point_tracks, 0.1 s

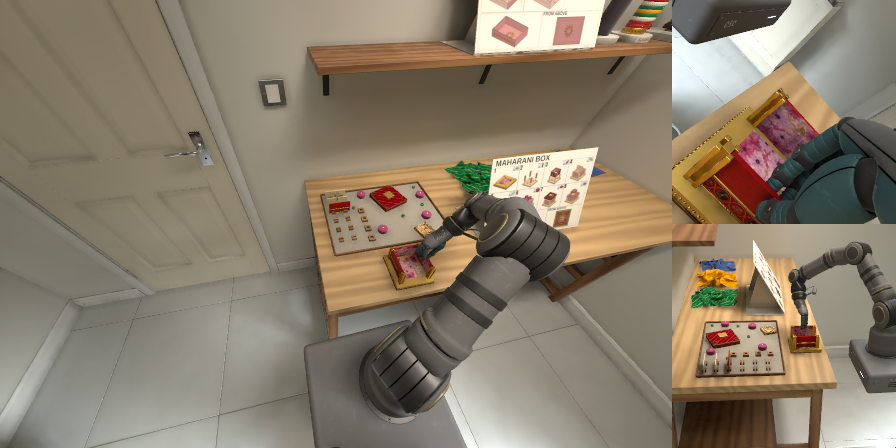R 293 105 725, -2 68 73, -97 16 -17, 3, tips 13 31 104, 18 47 106, 3 47 105. Base. Camera 681, 0 -67 -75
0: (438.7, 230.9, 0.638)
1: (428.7, 254.7, 0.727)
2: (422.2, 256.0, 0.723)
3: (0.013, 0.031, 0.104)
4: (0.018, 0.047, 0.106)
5: (0.003, 0.047, 0.105)
base: (0.000, 0.000, 0.000)

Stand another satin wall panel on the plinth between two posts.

0: (438.2, 224.3, 0.627)
1: (429.4, 249.3, 0.716)
2: (420.5, 250.8, 0.712)
3: (0.013, 0.026, 0.104)
4: (0.018, 0.053, 0.106)
5: (0.003, 0.053, 0.105)
